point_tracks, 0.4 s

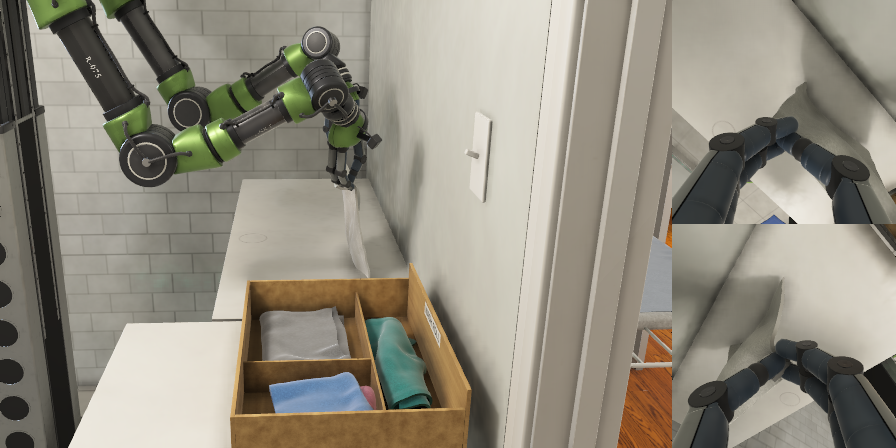R 23 -88 1426, -1 86 51, -65 38 -65, 0, tips 0 -7 143, 12 1 146, -12 2 146. L 13 -183 1619, -1 89 46, 70 34 -63, 0, tips 0 1 144, 12 3 144, -12 -4 147. Base. Camera 602, 1 -95 -32
0: (347.1, 126.4, 1.365)
1: (349.1, 178.9, 1.433)
2: (342.9, 182.1, 1.420)
3: (0.000, -0.007, 0.143)
4: (0.012, 0.001, 0.146)
5: (-0.012, 0.002, 0.146)
10: (341.4, 95.5, 1.564)
11: (343.6, 146.3, 1.613)
12: (337.6, 144.0, 1.626)
13: (0.000, 0.001, 0.144)
14: (0.012, 0.003, 0.144)
15: (-0.012, -0.004, 0.147)
base: (0.000, 0.000, 0.000)

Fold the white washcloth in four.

0: (307.7, 147.5, 1.376)
1: (312.9, 199.0, 1.442)
2: (306.4, 202.5, 1.428)
3: (0.000, 0.020, 0.126)
4: (0.012, -0.021, 0.132)
5: (-0.012, -0.020, 0.133)
10: (301.8, 114.7, 1.579)
11: (307.2, 164.9, 1.624)
12: (301.6, 163.0, 1.637)
13: (0.000, -0.026, 0.124)
14: (0.012, 0.023, 0.132)
15: (-0.012, 0.023, 0.131)
